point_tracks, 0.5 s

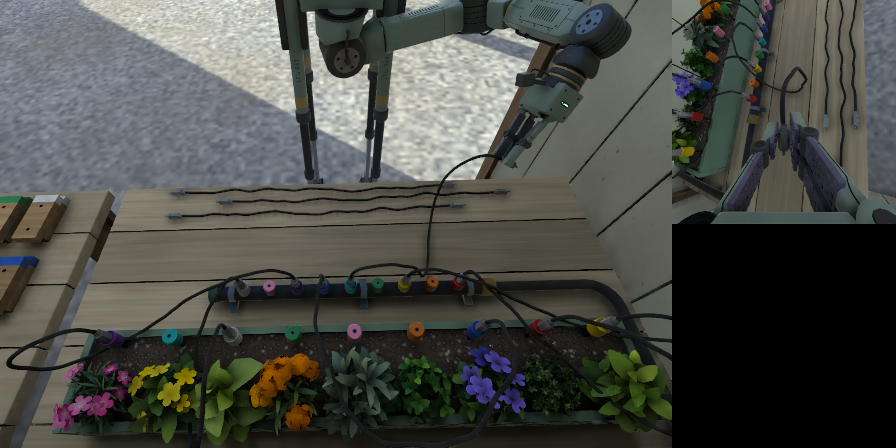R 351 -140 698, -45 80 41, -12 -50 86, 14. Base. Camera 716, -2 -55 -83
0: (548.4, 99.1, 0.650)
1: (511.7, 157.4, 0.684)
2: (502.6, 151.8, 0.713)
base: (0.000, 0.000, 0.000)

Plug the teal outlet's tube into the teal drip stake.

0: (500.7, 102.0, 0.600)
1: (454.8, 156.1, 0.612)
2: (448.8, 153.3, 0.630)
